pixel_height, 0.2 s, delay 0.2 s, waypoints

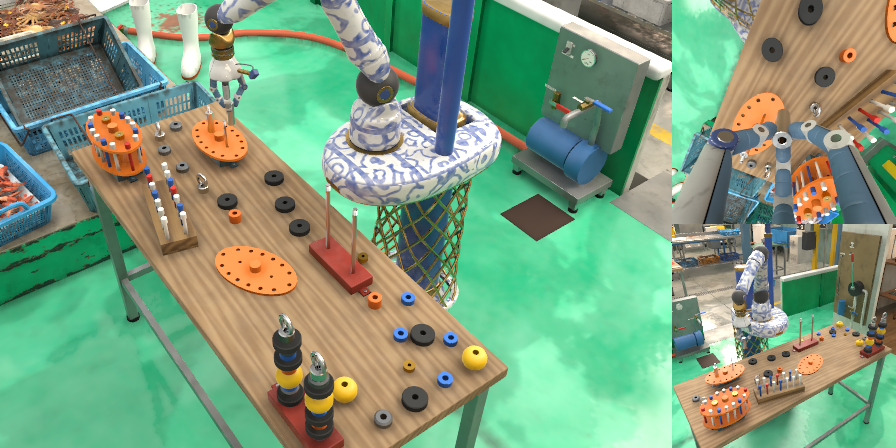R -289 1073 1693, 1 100 -1, -81 0 -58, 15, tips 0 -18 146, 13 7 146, -13 6 146. Base. Camera 1326, 1 67 74, 100 -1 0

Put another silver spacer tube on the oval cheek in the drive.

R218091245500499500485t500514493i485488490m515489490 B501500500
